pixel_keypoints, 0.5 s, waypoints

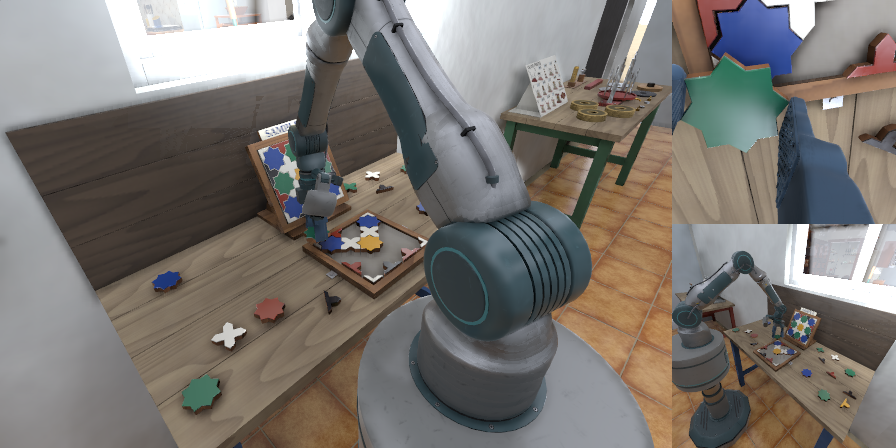R -39 30 926, 11 92 38, 35 32 -88, 65. Base. Camera 611, -4 -83 -55

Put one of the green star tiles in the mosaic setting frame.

R510440551509497543519511555 B500500500
